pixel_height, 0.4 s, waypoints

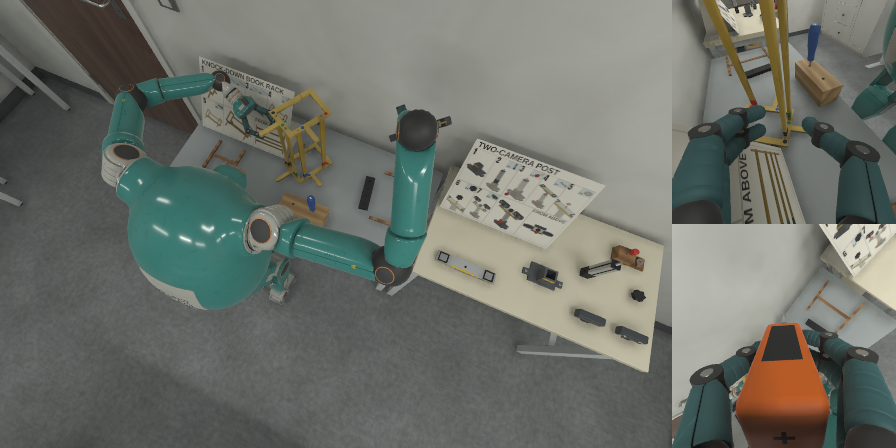R 178 700 485, 12 82 55, 32 49 -81, 35, tips 0 -26 145, 12 26 145, -12 26 146. L -259 1097 766, 67 48 -57, -69 13 -71, 40, tips 0 29 145, 12 -28 146, -12 -28 146. Base. Camera 1295, 1 94 33, 100 -1 0

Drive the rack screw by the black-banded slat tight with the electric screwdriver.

R405131595500500500485t500533485i500471488m500473490 L269127210485516505500t500501500i500499500m500500500 B500500500
